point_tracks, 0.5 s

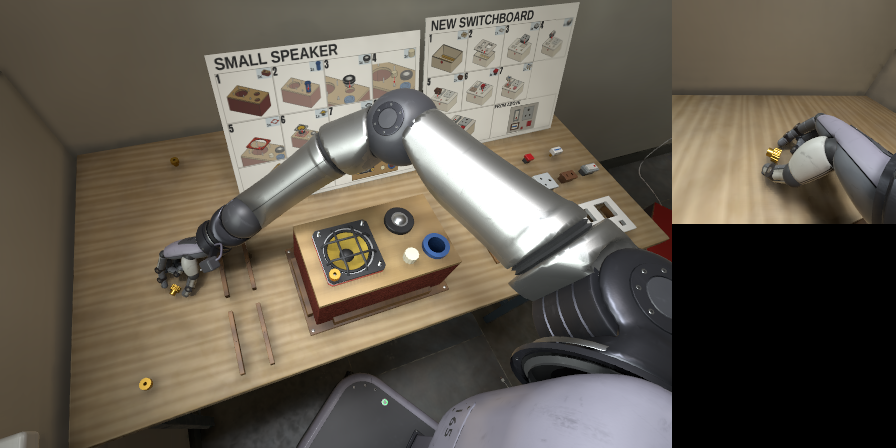R -295 115 622, -28 89 37, -93 -34 10, 18, tips 13 18 105, 13 61 106, 6 37 62, -9 34 55. Base. Camera 630, 9 -52 -85
0: (182.0, 228.0, 0.579)
1: (183.5, 289.5, 0.620)
2: (165.0, 282.0, 0.624)
3: (0.013, 0.018, 0.105)
4: (0.013, 0.061, 0.106)
5: (0.006, 0.037, 0.062)
6: (-0.009, 0.034, 0.055)
base: (0.000, 0.000, 0.000)

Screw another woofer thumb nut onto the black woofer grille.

0: (181.9, 228.0, 0.578)
1: (180.2, 288.2, 0.621)
2: (167.9, 283.2, 0.624)
3: (0.013, 0.026, 0.105)
4: (0.013, 0.052, 0.106)
